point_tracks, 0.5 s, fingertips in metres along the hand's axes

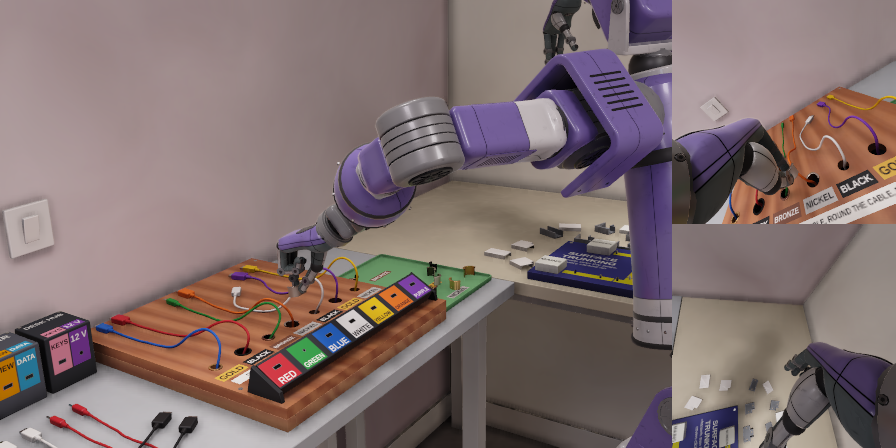R 529 -391 1909, 14 97 -19, -19 21 96, 96, tips 15 -12 123, 21 106 124, 4 106 125, -13 107 122. L -64 106 1431, -13 90 42, 85 32 -42, 0, tips 15 -40 124, 16 -54 125, 7 -44 66, -10 -41 59. Base. Camera 645, -5 -96 -29
0: (551.6, 8.3, 1.932)
1: (572.8, 45.2, 1.853)
2: (550.1, 65.5, 1.964)
3 thumb: (0.015, -0.012, 0.123)
4 index: (0.021, 0.106, 0.124)
5 middle: (0.004, 0.106, 0.125)
6 ring: (-0.013, 0.107, 0.122)
10: (306.2, 222.2, 1.381)
11: (303.3, 285.7, 1.427)
12: (293.8, 281.7, 1.435)
13 thumb: (0.015, -0.040, 0.124)
14 index: (0.016, -0.054, 0.125)
15 middle: (0.007, -0.044, 0.066)
16 ring: (-0.010, -0.041, 0.059)
base: (0.000, 0.000, 0.000)

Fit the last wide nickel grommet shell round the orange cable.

0: (551.5, 8.3, 1.932)
1: (572.8, 45.2, 1.853)
2: (550.0, 65.5, 1.964)
10: (307.3, 258.1, 1.402)
11: (305.0, 316.1, 1.459)
12: (295.8, 311.7, 1.466)
13 thumb: (0.016, -0.046, 0.122)
14 index: (0.017, -0.048, 0.123)
